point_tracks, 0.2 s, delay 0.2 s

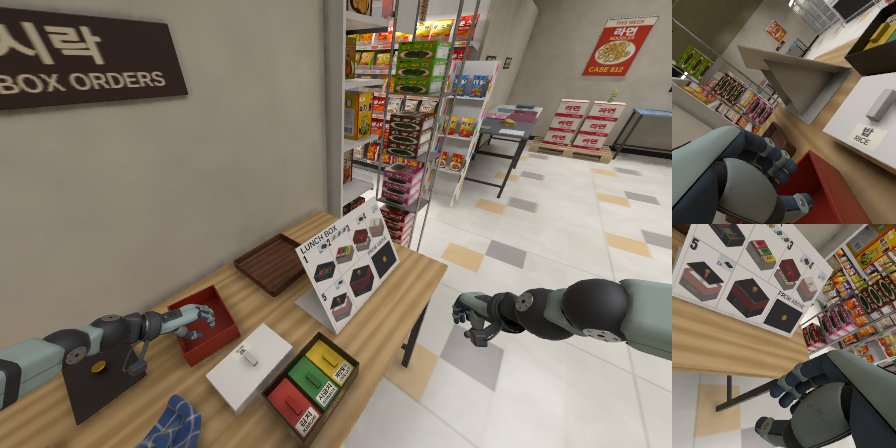R 277 221 522, 0 83 56, -11 -56 82, 21, tips 13 23 104, 18 56 106, 3 56 105, -10 57 102. L -353 283 648, 25 66 71, -67 64 -36, 21, tips 13 -22 105, 18 -56 105, 3 -56 106, -10 -57 102. Base. Camera 696, 0 -83 -55
0: (481.5, 287.2, 0.455)
1: (467.9, 333.6, 0.505)
2: (457.6, 316.6, 0.539)
3: (0.013, 0.023, 0.104)
4: (0.018, 0.056, 0.106)
5: (0.003, 0.056, 0.105)
6: (-0.010, 0.057, 0.102)
10: (171.0, 310.2, 0.563)
11: (196.9, 334.4, 0.640)
12: (210.4, 322.0, 0.655)
13: (0.013, -0.022, 0.105)
14: (0.018, -0.056, 0.105)
15: (0.003, -0.056, 0.106)
16: (-0.010, -0.057, 0.102)
base: (0.000, 0.000, 0.000)

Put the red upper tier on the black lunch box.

0: (481.3, 287.1, 0.455)
1: (467.8, 333.6, 0.505)
2: (457.3, 316.4, 0.539)
3: (0.013, 0.022, 0.105)
5: (0.003, 0.056, 0.106)
6: (-0.011, 0.057, 0.102)
10: (134.2, 307.0, 0.574)
11: (167.2, 328.8, 0.655)
12: (180.3, 316.7, 0.668)
13: (0.012, -0.022, 0.104)
14: (0.018, -0.056, 0.106)
